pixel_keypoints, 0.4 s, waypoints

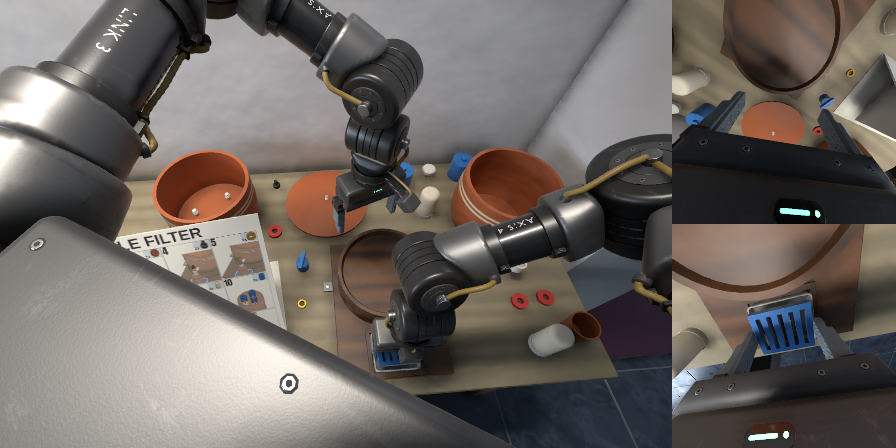R 119 236 626, 0 54 84, 100 -6 4, 77. L 59 -16 635, 0 54 84, -91 35 -23, 102. Base. Head 26 57. Camera 717, 0 -54 -84

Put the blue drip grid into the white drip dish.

R570659526536686522582680521 L534425500 B500500500
